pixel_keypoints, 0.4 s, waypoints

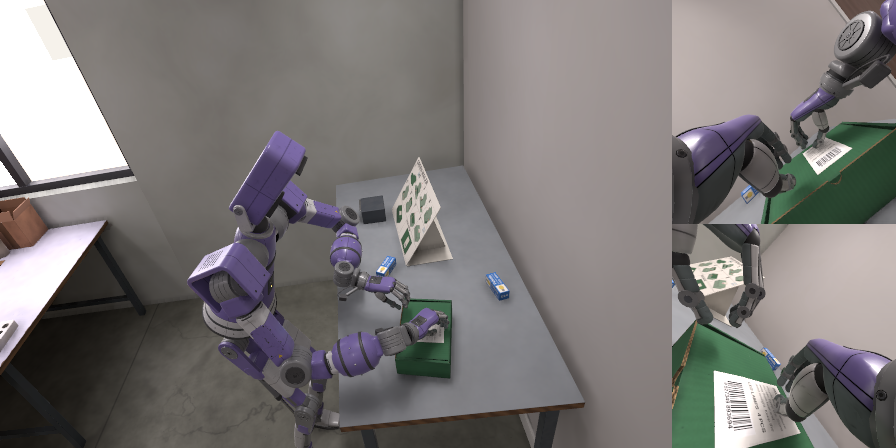R 322 333 1405, 61 46 64, 51 -85 13, 14, tips 16 35 122, 21 64 125, 4 64 125, -12 65 121. L 220 272 1468, 69 69 22, -62 42 66, 16, tips 15 -31 124, 21 -63 125, 4 -62 125, -13 -62 121. Base. Camera 1226, -17 -80 -58

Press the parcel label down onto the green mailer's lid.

R580639505592672503603642508t508459502i500500500m500501500r500501500 L558575519577612518587607513t500501500i500500500m500500500r500501500 B500500500
